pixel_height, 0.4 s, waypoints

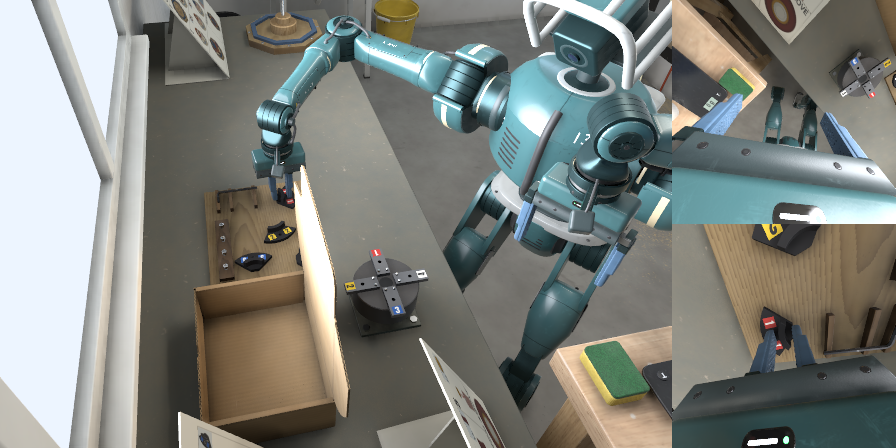R -112 846 933, 1 100 0, -95 1 -30, 23. L 322 556 496, 0 100 0, -74 0 68, 110. Base. Camera 878, 1 71 70, 100 -2 0

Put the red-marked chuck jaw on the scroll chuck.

R281191033500500500477
